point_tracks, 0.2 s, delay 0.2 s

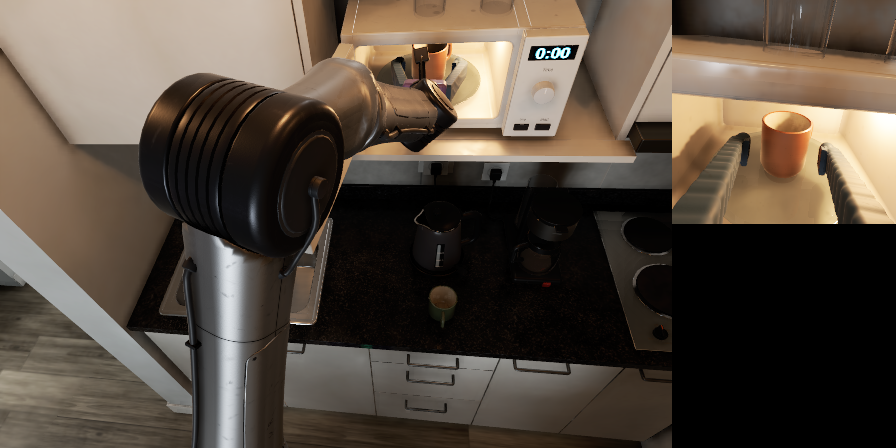R 218 -365 1061, 20 -48 86, 98 8 -19, 112. Camera 1273, -10 -63 -77
0: (425.7, 78.2, 0.959)
1: (399.2, 67.4, 1.074)
2: (456.2, 68.4, 1.049)

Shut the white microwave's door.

0: (423.2, 100.8, 0.898)
1: (395.2, 87.0, 1.013)
2: (455.6, 88.5, 0.988)
